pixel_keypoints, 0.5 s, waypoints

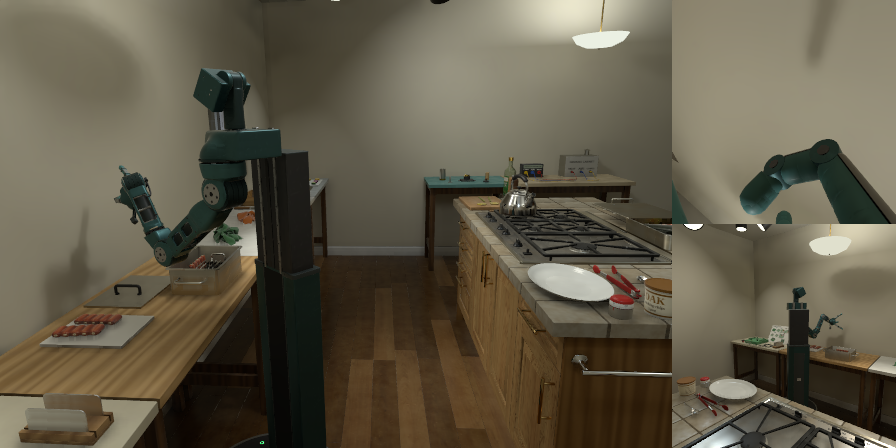R -826 -106 1722, -77 -2 63, -53 -52 -67, 143, tips 0 -111 137, -19 -11 99, -93 54 139. Base. Camera 685, -3 -97 -24

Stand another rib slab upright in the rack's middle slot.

R270481450273498455251436469i500499501m499500499 B501500500
